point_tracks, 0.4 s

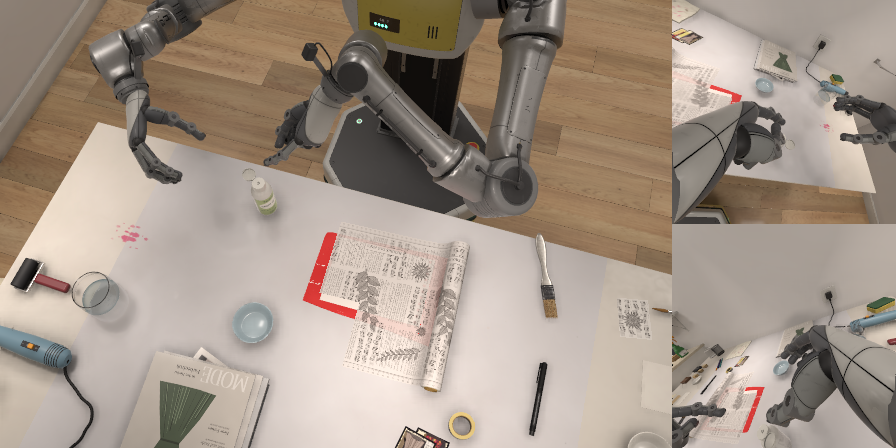R -284 -133 1087, 85 48 24, -38 85 -36, 79, tips 11 4 134, 25 99 136, 7 99 135, -12 99 131. L -117 -185 1109, -72 -3 69, 5 -100 0, 0, tips 27 -85 102, 31 -118 131, 6 -43 70, -11 -40 63. Camera 1142, -7 -42 -90
0: (126.6, 119.9, 1.059)
1: (197.7, 132.1, 1.105)
2: (172.9, 174.2, 1.069)
3: (0.011, 0.004, 0.134)
4: (0.025, 0.099, 0.136)
5: (0.007, 0.099, 0.135)
6: (-0.012, 0.099, 0.131)
10: (318.0, 121.7, 1.026)
11: (274.9, 122.1, 1.109)
12: (274.4, 132.4, 1.109)
13: (0.027, -0.085, 0.102)
14: (0.031, -0.118, 0.131)
15: (0.006, -0.043, 0.070)
16: (-0.011, -0.040, 0.063)

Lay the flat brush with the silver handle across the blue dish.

0: (124.1, 112.3, 1.058)
1: (194.7, 130.1, 1.099)
2: (165.2, 170.4, 1.065)
4: (0.025, 0.099, 0.135)
6: (-0.011, 0.099, 0.131)
10: (318.1, 121.8, 1.026)
11: (274.9, 122.2, 1.109)
12: (274.4, 132.5, 1.109)
15: (0.006, -0.043, 0.069)
